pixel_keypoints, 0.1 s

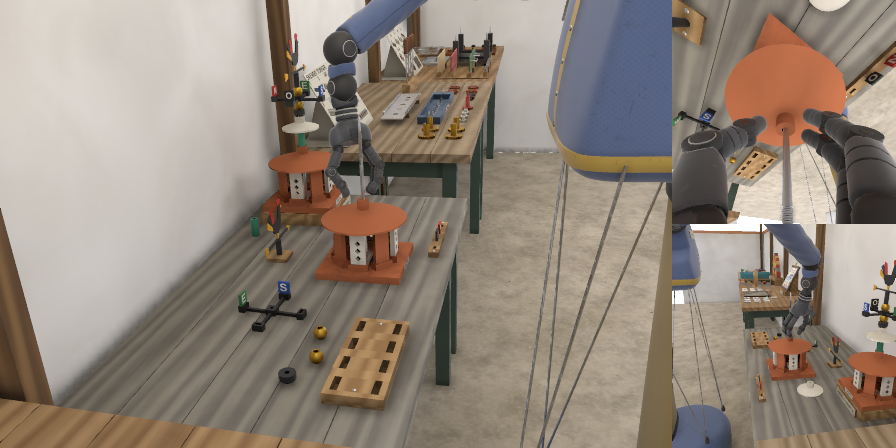R 57 -95 1742, 16 98 8, 96 -17 20, 46, tips 0 -34 176, 15 34 178, -15 35 178. Base. Camera 784, -6 -92 -38

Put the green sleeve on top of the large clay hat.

R510367516503437517530431515t500499500m500499500 B500500500
